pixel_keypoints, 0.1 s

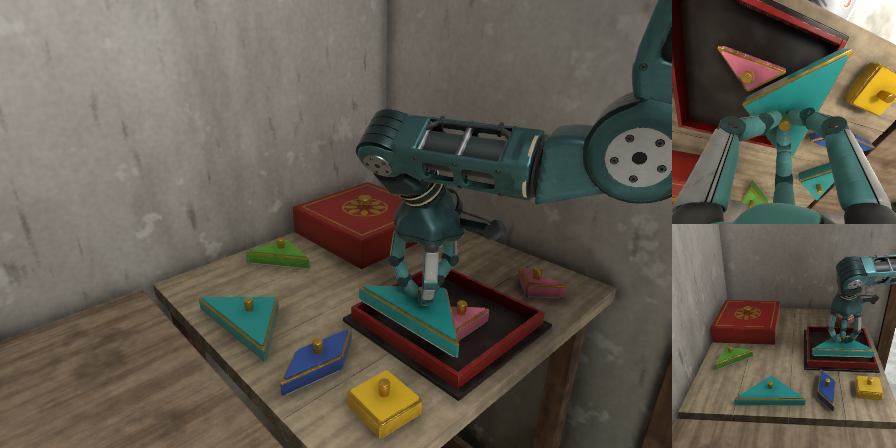R 128 98 724, 1 91 41, -88 20 -44, 9, tips 0 -12 152, 12 7 152, -10 6 152. Base. Camera 489, -3 -91 -42

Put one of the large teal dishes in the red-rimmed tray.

R591494505590602502579607507t500515491i481489487m520488486 B500500500
